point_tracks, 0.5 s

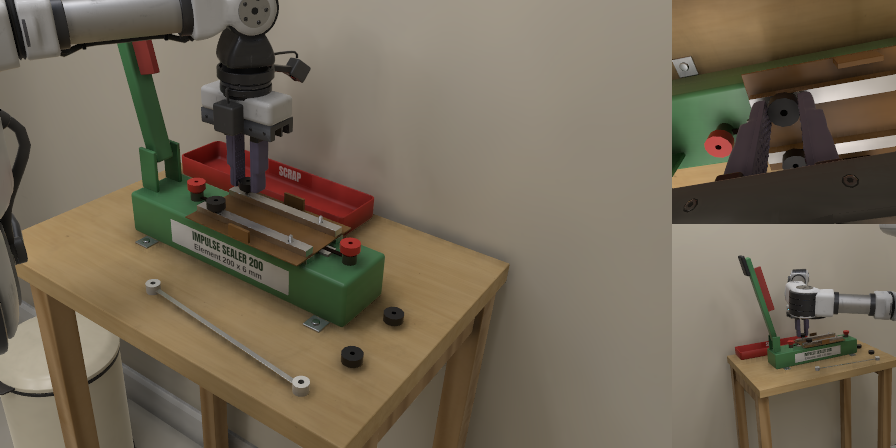R -116 -60 876, -5 87 49, 84 30 -45, 23. Base. Camera 487, 5 -87 -49
0: (245.1, 89.9, 0.817)
1: (234.3, 173.5, 0.885)
2: (259.9, 182.3, 0.866)
base: (0.000, 0.000, 0.000)

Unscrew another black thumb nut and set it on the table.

0: (248.2, 77.2, 0.807)
1: (244.3, 164.9, 0.871)
2: (255.4, 169.3, 0.861)
